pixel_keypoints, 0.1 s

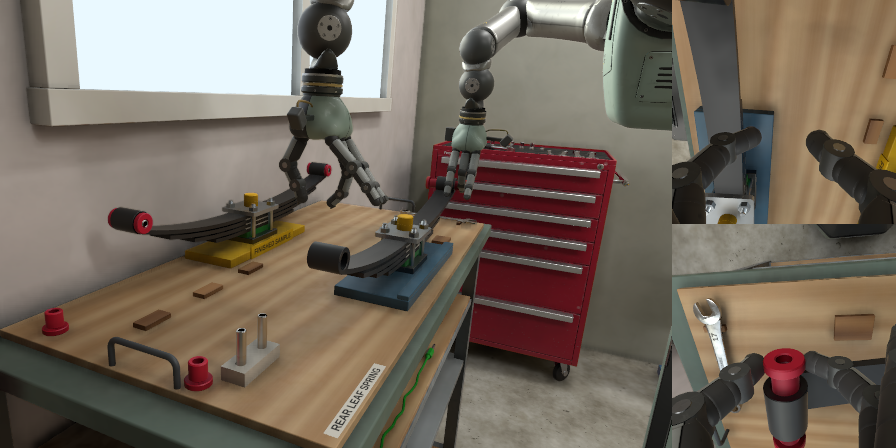R 312 -98 1192, -2 93 36, -41 32 -85, 26, tips 0 -22 145, 23 85 143, 0 21 146, -23 83 143. L -28 -44 743, -5 97 25, -91 -15 39, 33, tips 0 26 145, 23 -103 129, 0 -25 146, -23 -95 135. Base. Camera 343, 5 -96 -26

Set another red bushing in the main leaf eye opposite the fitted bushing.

R631365497627436495624441506t500511497i500505497m500484495r500500500 L484335500464452502497459499t500501500i500500500m500500500r500496496 B500500500
